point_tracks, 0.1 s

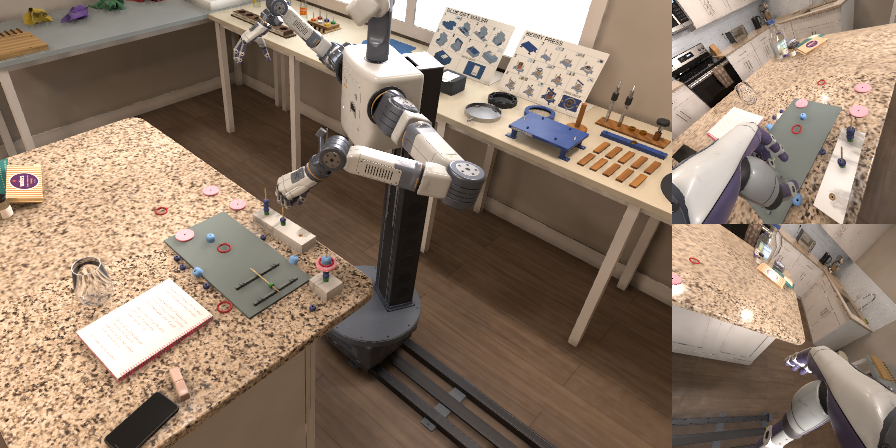R -320 -635 2102, -3 79 62, -95 18 -27, 96, tips 15 -12 123, 21 106 124, 4 106 125, -13 107 122, -28 104 102. L -121 -61 1487, -7 60 80, 99 -8 15, 16, tips 15 -25 125, 15 -69 126, 7 -44 74, -10 -40 66, -21 -39 59. Base. Camera 1072, 3 -79 -62
0: (250.3, 27.9, 2.028)
1: (267.0, 57.6, 2.118)
2: (237.5, 60.5, 2.087)
3: (0.015, -0.012, 0.123)
4: (0.021, 0.106, 0.124)
5: (0.004, 0.106, 0.125)
6: (-0.013, 0.107, 0.122)
7: (-0.028, 0.104, 0.102)
10: (291.0, 171.2, 1.392)
11: (297.4, 200.3, 1.490)
12: (284.2, 201.3, 1.485)
13: (0.015, -0.025, 0.125)
14: (0.015, -0.069, 0.126)
15: (0.007, -0.044, 0.074)
16: (-0.010, -0.040, 0.066)
17: (-0.021, -0.039, 0.059)
base: (0.000, 0.000, 0.000)

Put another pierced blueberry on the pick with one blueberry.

0: (250.0, 27.8, 2.028)
1: (266.8, 57.6, 2.118)
2: (237.3, 60.5, 2.086)
10: (298.8, 184.3, 1.350)
11: (303.2, 213.0, 1.449)
12: (289.9, 215.0, 1.440)
13: (0.015, -0.026, 0.125)
14: (0.015, -0.068, 0.126)
15: (0.007, -0.044, 0.073)
17: (-0.021, -0.039, 0.060)
